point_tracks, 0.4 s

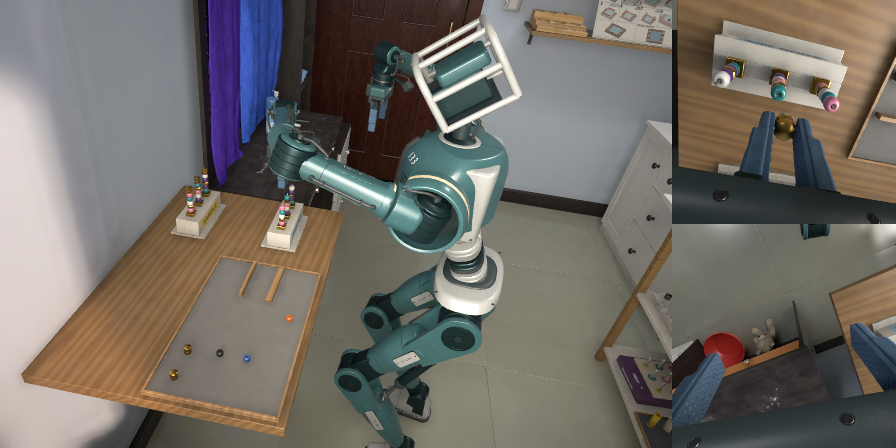R 130 -326 1521, -9 82 56, -34 51 -79, 110. L -153 -121 1385, -9 83 56, -16 54 -83, 18. Base. Camera 883, 10 -82 -57
0: (381.8, 82.4, 1.453)
1: (381.5, 113.1, 1.572)
2: (370.3, 127.0, 1.469)
10: (282.9, 142.4, 1.318)
11: (280.2, 183.9, 1.369)
12: (283.4, 177.7, 1.400)
base: (0.000, 0.000, 0.000)

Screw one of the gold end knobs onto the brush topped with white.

10: (292.2, 134.1, 1.368)
11: (289.4, 173.8, 1.422)
12: (291.9, 169.0, 1.448)
